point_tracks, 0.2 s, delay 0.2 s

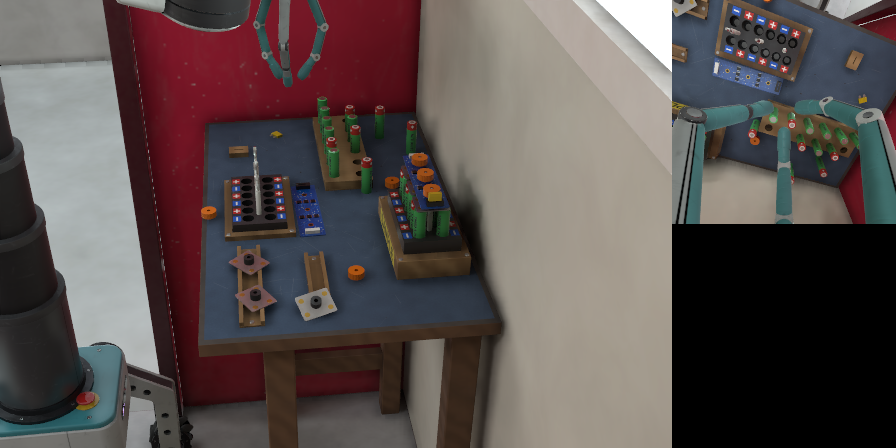R -76 -244 1460, -1 84 55, 8 -54 84, 27, tips 0 -20 200, 17 10 200, -17 10 200. Camera 804, -1 -84 -55
0: (286.9, 2.1, 1.395)
1: (286.8, 79.6, 1.440)
2: (290.5, 67.8, 1.480)
3: (0.000, -0.020, 0.200)
4: (0.017, 0.010, 0.200)
5: (-0.017, 0.010, 0.200)

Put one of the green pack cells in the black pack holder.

0: (324.8, 42.6, 1.479)
1: (320.0, 114.0, 1.527)
2: (330.6, 102.8, 1.563)
